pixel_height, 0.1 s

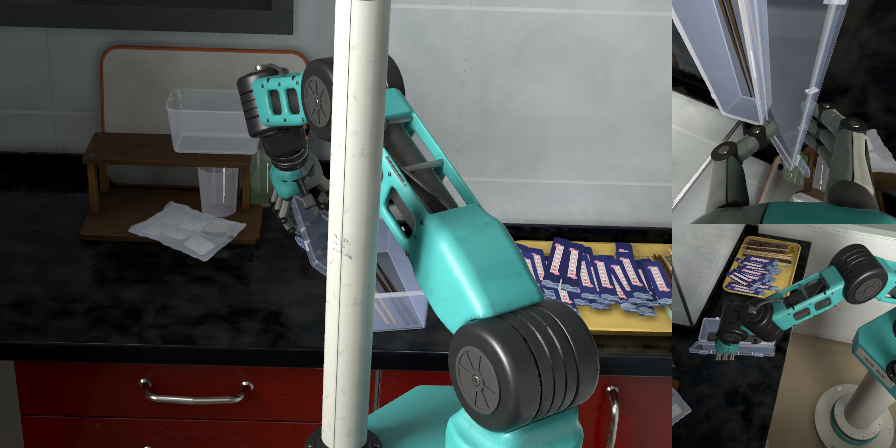R -17 795 1587, 23 92 33, -91 32 -27, 23, tips 0 -13 117, 19 24 122, 0 24 122, -19 25 122. Camera 924, 1 45 89, 100 -3 0

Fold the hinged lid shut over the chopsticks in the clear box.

R324199152499505515514t500487504i500501501m500501501r500500501
